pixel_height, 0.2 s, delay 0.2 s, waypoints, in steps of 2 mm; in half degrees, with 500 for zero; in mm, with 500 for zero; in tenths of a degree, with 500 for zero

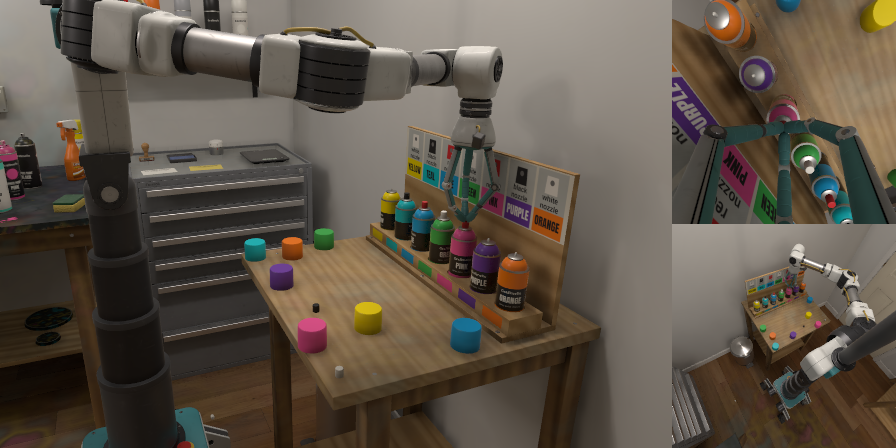R 267 342 1027, 0 100 0, -80 0 61, 1, tips 0 -6 198, 5 3 198, -8 5 198. Base. Camera 1364, 0 33 94, 100 -1 0

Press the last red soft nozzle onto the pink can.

R465213513500500500502t500511496i485492493m514492494 B500499500
